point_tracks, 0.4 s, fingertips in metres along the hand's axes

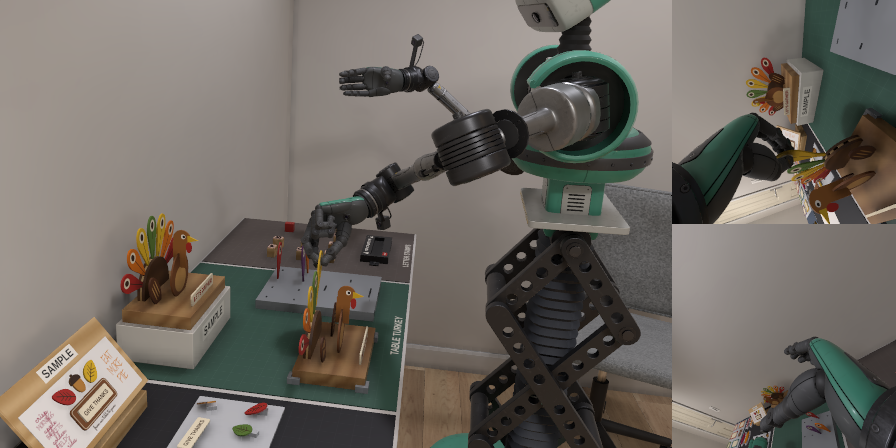R 73 -365 1592, -37 28 -89, -93 -11 35, 96, tips 15 -12 123, 21 106 124, 4 106 125, -13 107 122, -28 104 102. L -28 65 1178, -22 78 -59, 97 14 -18, 0, tips 15 -40 124, 24 -53 125, 7 -53 125, -10 -38 58, -22 -42 51. Base. Camera 589, 5 -95 -30
0: (378.9, 73.2, 1.698)
1: (386.5, 77.1, 1.571)
2: (342.5, 75.7, 1.612)
3 thumb: (0.015, -0.012, 0.123)
4 index: (0.021, 0.106, 0.124)
5 middle: (0.004, 0.106, 0.125)
6 ring: (-0.013, 0.107, 0.122)
7 little: (-0.028, 0.104, 0.102)
10: (334.5, 208.2, 1.248)
11: (325.1, 258.8, 1.176)
12: (314.6, 257.1, 1.180)
13 thumb: (0.015, -0.040, 0.124)
14 index: (0.024, -0.053, 0.125)
15 middle: (0.007, -0.053, 0.125)
16 ring: (-0.010, -0.038, 0.058)
17 little: (-0.022, -0.042, 0.051)
base: (0.000, 0.000, 0.000)

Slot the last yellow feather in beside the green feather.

0: (378.8, 73.2, 1.698)
1: (386.5, 77.2, 1.572)
2: (342.4, 75.8, 1.612)
10: (334.2, 211.3, 1.248)
11: (325.0, 262.1, 1.176)
12: (314.5, 260.5, 1.179)
13 thumb: (0.018, -0.058, 0.117)
14 index: (0.022, -0.044, 0.121)
15 middle: (0.005, -0.044, 0.120)
